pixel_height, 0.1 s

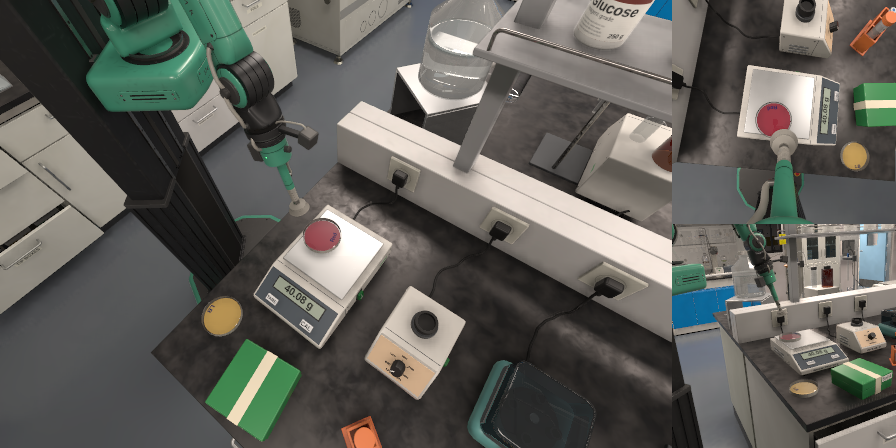R -88 556 386, 20 96 -20, -43 -10 -90, 40. Camera 742, -2 85 53, 100 2 0

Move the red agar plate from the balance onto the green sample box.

R312212154498491496500
